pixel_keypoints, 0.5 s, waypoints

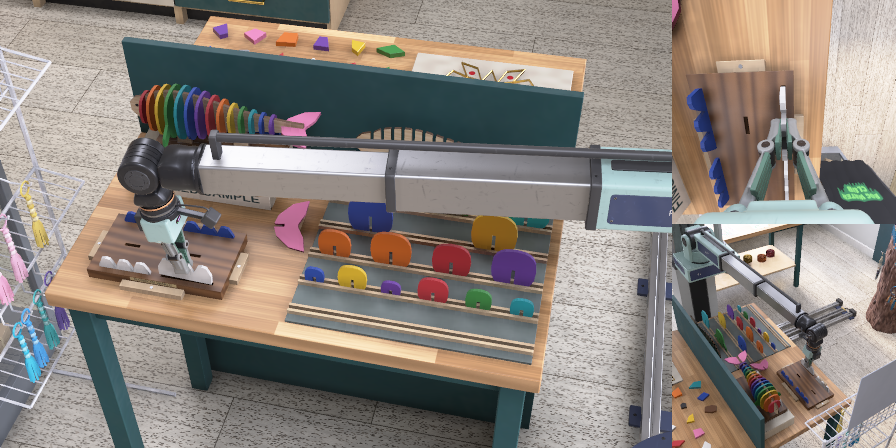R -273 70 1830, 18 72 67, -24 69 -68, 5. Base. Camera 1384, -4 -71 -70

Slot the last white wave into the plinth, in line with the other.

R328490504350557503346569505 B500501500
